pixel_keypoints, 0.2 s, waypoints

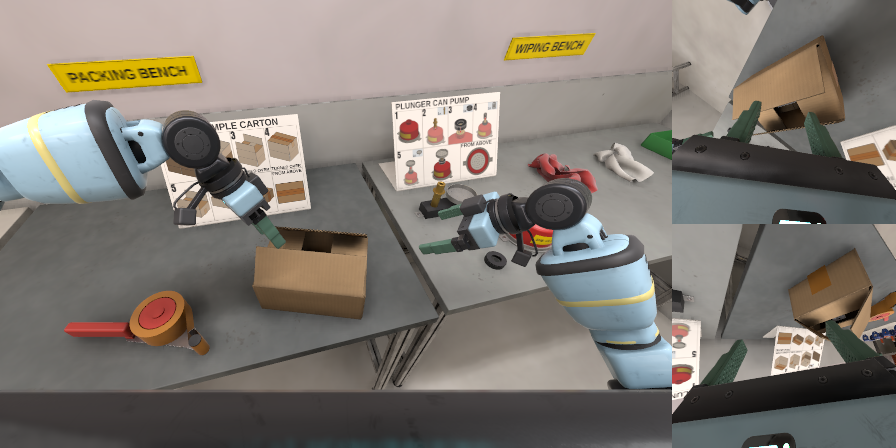R 214 14 557, -59 22 78, -55 59 -59, 110. L -128 19 504, 37 67 64, -61 -34 71, 61. Base. Head 0 45. Camera 596, 0 -71 -71

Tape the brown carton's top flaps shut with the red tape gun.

R657489502607483501588539501 L321451455367524438393516464 B500500500 E500495
